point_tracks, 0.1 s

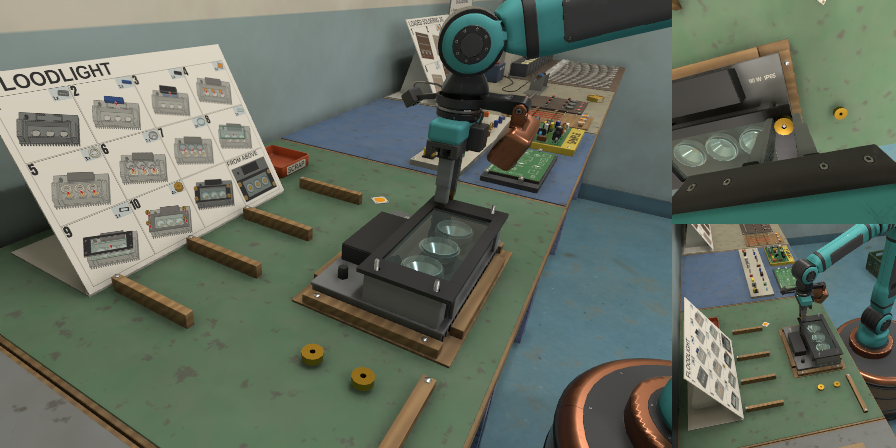R 174 -52 744, -4 88 47, 52 -38 76, 24. Camera 388, 4 -88 -47
0: (456.9, 115.2, 0.688)
1: (440.0, 195.0, 0.727)
2: (449.6, 185.8, 0.761)

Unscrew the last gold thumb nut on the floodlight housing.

0: (456.7, 115.5, 0.688)
1: (443.4, 192.8, 0.736)
2: (446.3, 188.3, 0.752)
